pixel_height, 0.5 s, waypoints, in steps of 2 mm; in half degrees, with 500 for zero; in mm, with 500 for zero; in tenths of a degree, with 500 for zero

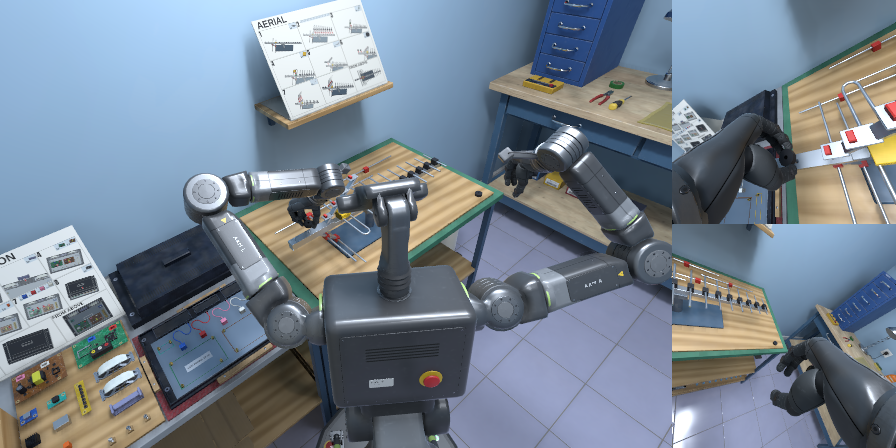R 425 614 818, 0 99 10, 4 -10 99, 28, tips 15 25 124, 24 68 125, 7 68 125, -10 40 66, -21 39 60. L -130 758 880, 0 100 0, 84 0 -54, 21, tips 15 -27 124, 24 -63 125, 6 -63 125, -10 -43 56, -22 -42 51. Base. Camera 1739, -4 66 75, 100 6 0

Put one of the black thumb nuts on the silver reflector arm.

R513186562500500500499t500500499i500500500m500500500r500500500l500500501 L308224486500501500485t501490498i499504499m500505498r500500500l500500500 B500500500
